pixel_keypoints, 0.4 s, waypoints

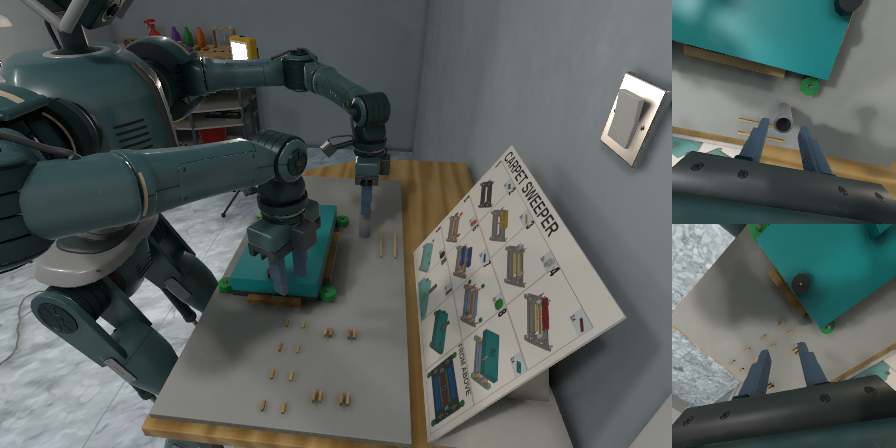R -72 85 624, 1 83 56, 55 -47 69, 38. L 68 -47 873, 0 83 56, 12 -55 83, 41. Base. Camera 543, 0 -83 -55

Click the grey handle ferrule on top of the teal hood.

R448483500 L531420529529481526527503527
